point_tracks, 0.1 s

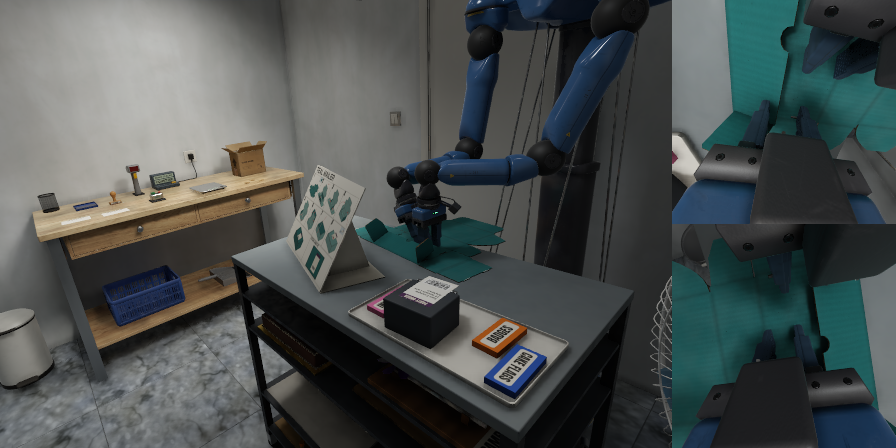R 285 50 1245, 34 93 -16, -86 24 -46, 29. L 289 62 1163, 11 93 34, 85 -27 45, 40. Base. Camera 500, -9 -94 -33
0: (408.1, 204.7, 1.264)
1: (427.3, 236.3, 1.257)
2: (416.0, 240.1, 1.234)
10: (428.0, 206.1, 1.122)
11: (436.3, 240.4, 1.176)
12: (421.8, 246.1, 1.149)
base: (0.000, 0.000, 0.000)

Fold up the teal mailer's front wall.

0: (408.1, 208.3, 1.268)
1: (427.1, 239.8, 1.262)
2: (415.8, 243.8, 1.239)
10: (426.6, 206.4, 1.118)
11: (435.1, 240.6, 1.173)
12: (421.5, 246.2, 1.148)
